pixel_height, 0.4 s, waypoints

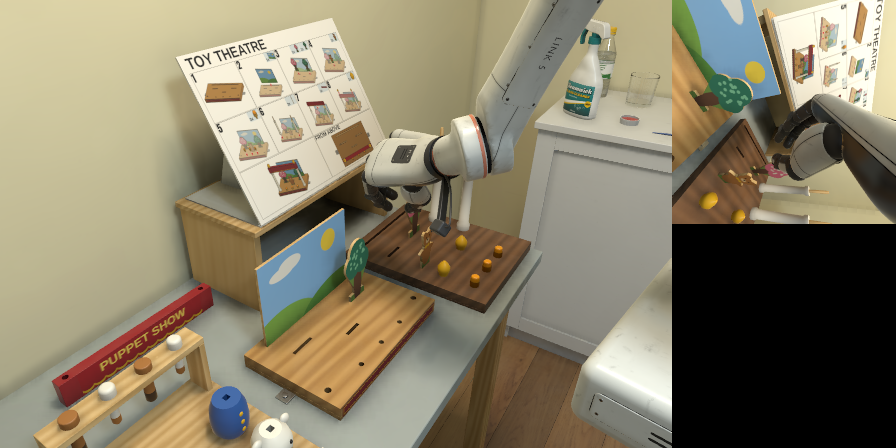R 109 462 868, 18 77 61, -88 -15 45, 20, tips 21 46 176, 34 87 178, 9 87 178, -14 57 94, -30 56 84. Base. Camera 610, -1 50 86, 100 2 0

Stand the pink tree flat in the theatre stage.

R414178144495509491499t500500500i500500500m500500500r500500499l499501499 B500500500
